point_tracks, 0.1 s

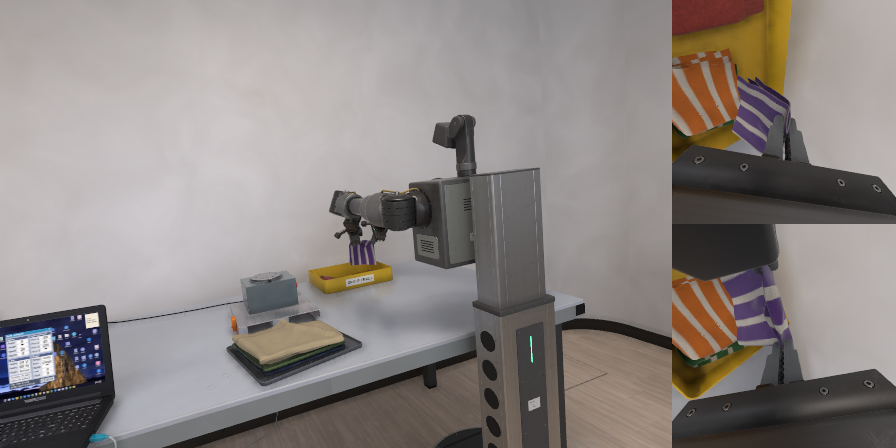R 196 88 2052, -18 60 78, -20 -80 57, 3. L 93 100 2037, 7 56 82, -19 -80 57, 5. Base. Camera 545, -11 -99 -12
0: (378.5, 226.3, 1.959)
1: (372.9, 241.7, 2.046)
2: (371.8, 238.0, 2.059)
10: (352.1, 229.6, 1.938)
11: (352.3, 240.3, 2.044)
12: (353.3, 244.3, 2.030)
base: (0.000, 0.000, 0.000)

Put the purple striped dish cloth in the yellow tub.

0: (377.7, 231.8, 1.975)
1: (371.4, 244.6, 2.070)
2: (370.5, 241.3, 2.080)
10: (351.5, 235.2, 1.954)
11: (351.4, 243.7, 2.064)
12: (352.1, 247.1, 2.054)
